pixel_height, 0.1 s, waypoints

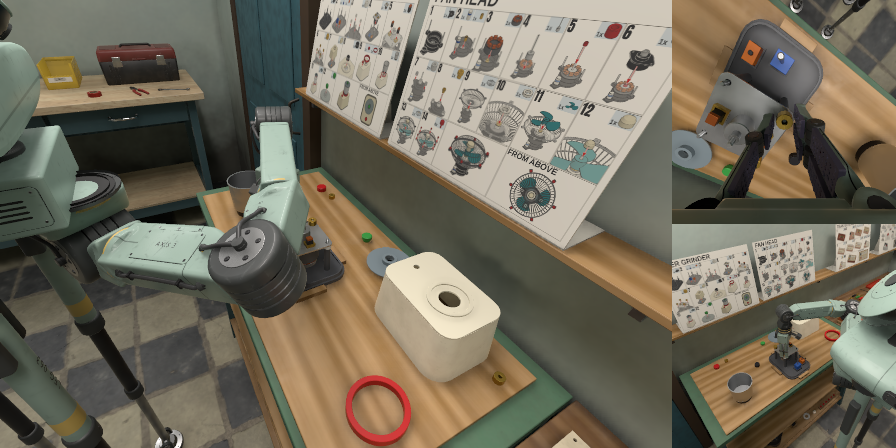R -118 478 660, -1 100 0, -88 0 47, 25. Base. Camera 615, 2 58 81, 100 -3 0

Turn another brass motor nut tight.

R280223137500500500490 B500501500
